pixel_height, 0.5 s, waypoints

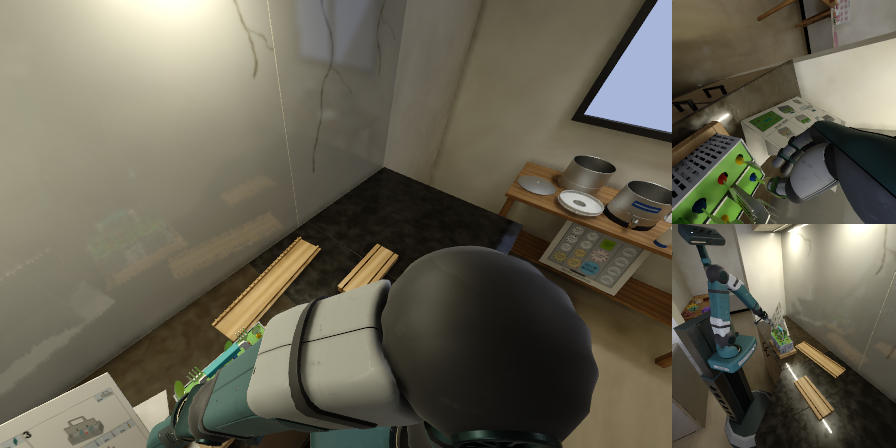R -287 609 113, -27 79 55, -76 17 -63, 13, tips 15 33 125, 23 61 126, 6 61 125. Base. Camera 820, 0 69 72, 100 0 0

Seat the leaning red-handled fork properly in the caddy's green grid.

R206382242495515481502t500499500i500501500m500500500 B500500500
